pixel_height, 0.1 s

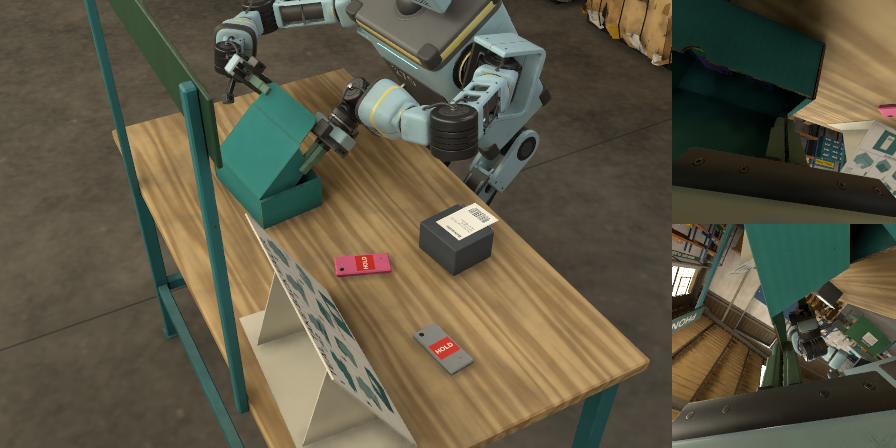R -190 960 1644, 55 -1 -83, 55 75 36, 2. L -103 1056 1462, -66 61 -44, 60 8 -79, 2. Base. Camera 1172, -2 64 77, 100 3 0

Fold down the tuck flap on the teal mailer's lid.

R267090211501500500498 L303166116501500500498
